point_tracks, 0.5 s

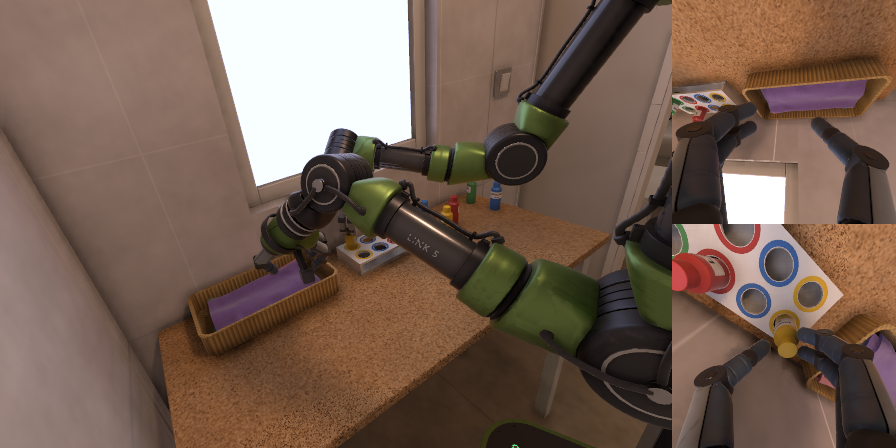R 39 5 885, 5 90 44, -23 44 -87, 29, tips 0 -24 146, 12 23 147, -12 22 147. L -78 72 600, -6 49 87, -95 25 -20, 60, tips 0 39 146, 12 -38 147, -12 -38 147. Base. Camera 517, -13 -88 -45
0: (348.1, 183.2, 0.832)
1: (351.0, 220.9, 0.906)
2: (347.6, 228.9, 0.864)
3: (0.000, -0.024, 0.146)
4: (0.012, 0.023, 0.147)
5: (-0.012, 0.022, 0.147)
10: (289.0, 231.8, 0.495)
11: (271.9, 267.8, 0.592)
12: (313.9, 256.0, 0.608)
13: (0.000, 0.039, 0.146)
14: (0.012, -0.038, 0.147)
15: (-0.012, -0.038, 0.147)
base: (0.000, 0.000, 0.000)

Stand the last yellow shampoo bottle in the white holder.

0: (347.0, 173.8, 0.820)
1: (350.2, 212.6, 0.896)
2: (346.4, 220.8, 0.850)
3: (0.000, -0.025, 0.145)
5: (-0.012, 0.024, 0.147)
10: (288.9, 231.8, 0.495)
11: (271.8, 267.8, 0.592)
12: (313.9, 256.1, 0.608)
